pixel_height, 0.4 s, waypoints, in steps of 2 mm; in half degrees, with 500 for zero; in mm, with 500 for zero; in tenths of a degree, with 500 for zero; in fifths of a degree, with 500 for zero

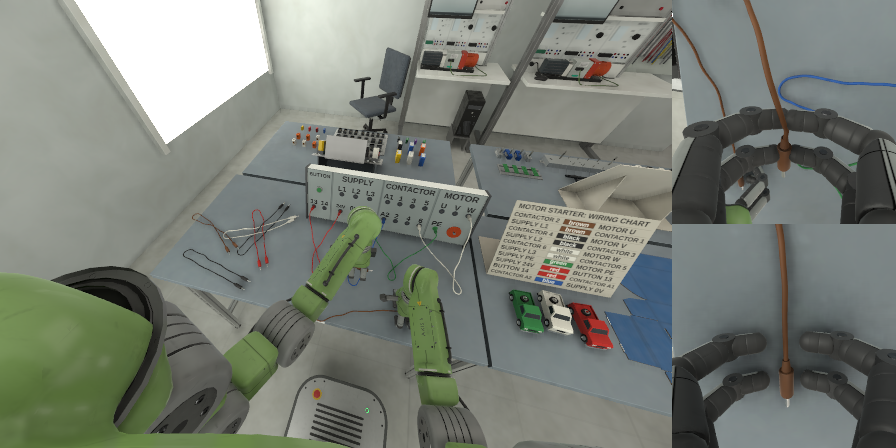R 226 810 269, 0 100 1, 6 -1 100, 25, tips 18 -21 131, 18 20 131, -18 21 130, -18 -21 130. L 71 692 375, 0 100 1, 11 -1 99, 0, tips 19 7 127, 18 -3 130, -18 -10 133, -18 12 133. Base. Head 14 50. Camera 1657, 0 77 64, 100 0 0

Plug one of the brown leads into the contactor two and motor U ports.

R398311422500500500501t500500501i500501500m500499500r500499500 L355268482499501500500t500496499i500513490m500521487r500478487 B500500500
